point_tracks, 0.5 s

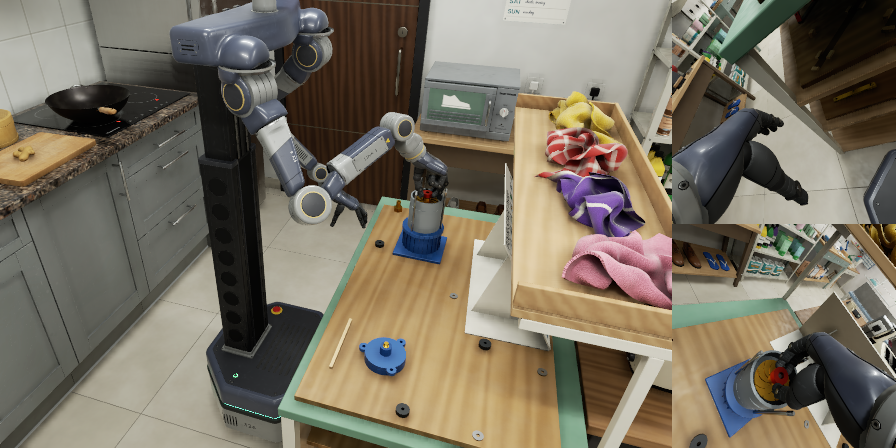R 255 -89 1378, -2 85 53, 97 -12 22, 20, tips 14 30 124, 24 65 125, 6 64 125, -10 40 59, -21 40 53. L 46 1 1856, -2 85 53, -100 -2 0, 96, tips 15 12 123, 21 -106 124, 4 -106 125, -13 -107 122, -28 -104 102. Base. Camera 1655, 2 -85 -53
0: (431.5, 151.4, 1.314)
1: (419.6, 191.8, 1.373)
2: (432.9, 190.4, 1.382)
3: (0.014, 0.030, 0.124)
4: (0.024, 0.065, 0.125)
5: (0.006, 0.064, 0.125)
6: (-0.010, 0.040, 0.059)
7: (-0.021, 0.040, 0.053)
10: (348.1, 195.4, 1.793)
11: (331.7, 223.0, 1.857)
12: (362.5, 223.7, 1.856)
13: (0.015, 0.012, 0.123)
14: (0.021, -0.106, 0.124)
15: (0.004, -0.106, 0.125)
16: (-0.013, -0.107, 0.122)
17: (-0.028, -0.104, 0.102)
base: (0.000, 0.000, 0.000)

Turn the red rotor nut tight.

0: (431.9, 151.4, 1.315)
1: (422.1, 193.9, 1.364)
2: (431.2, 188.4, 1.393)
3: (0.014, 0.026, 0.124)
4: (0.024, 0.068, 0.125)
5: (0.006, 0.067, 0.124)
6: (-0.010, 0.040, 0.061)
7: (-0.021, 0.040, 0.055)
10: (348.2, 195.4, 1.793)
11: (331.8, 223.0, 1.857)
12: (362.6, 223.7, 1.857)
